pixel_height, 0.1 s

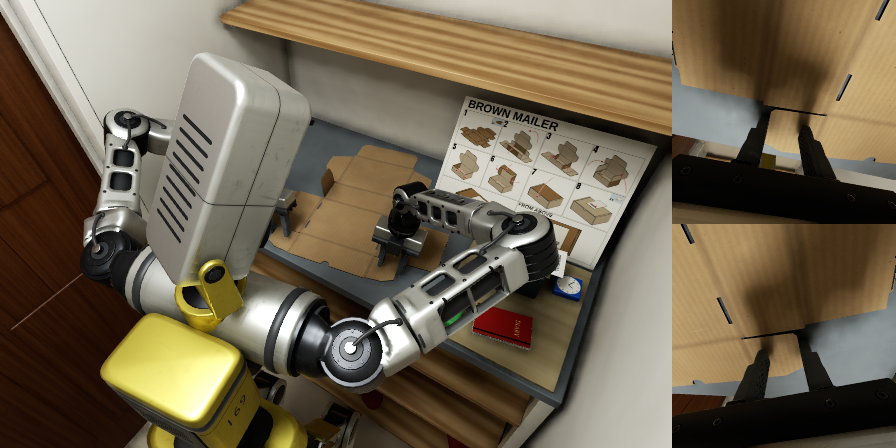R 88 819 622, -17 98 -7, 90 13 -41, 37. L -194 819 750, 5 98 -18, 91 -12 -41, 37. Base. Camera 838, -4 73 68, 100 5 0

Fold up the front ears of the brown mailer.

R386258039502500504499 L281225037498500495499
